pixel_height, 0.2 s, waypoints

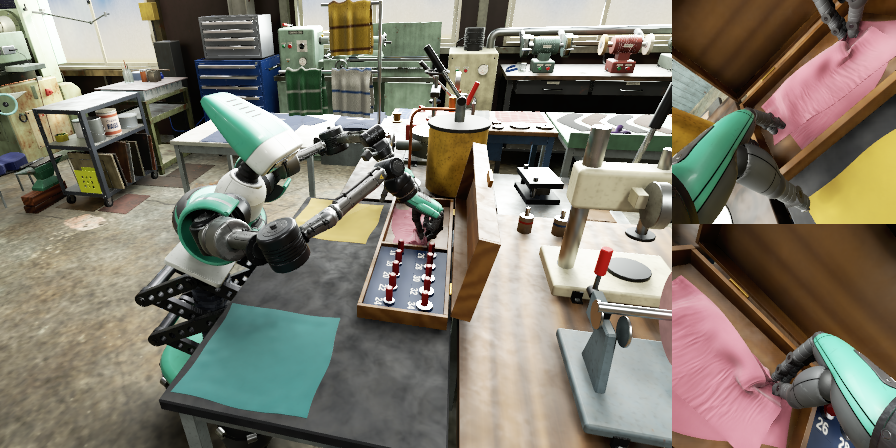R 223 574 991, 0 100 0, 100 0 -7, 0, tips 14 37 125, 23 49 125, 7 52 126, -10 42 56, -22 42 51. L 179 580 1212, -5 100 1, -92 -5 40, 96, tips 15 9 124, 24 -103 125, 6 -103 125, -10 -40 66, -21 -39 59. Base. Camera 606, -2 47 88, 100 3 0

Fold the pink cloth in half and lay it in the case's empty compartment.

R425234032t506544475i495481490m497478486r500500500l500500500 L396202025500500501499t500499500i500500501m500501500r500500499l500500500 B500500500
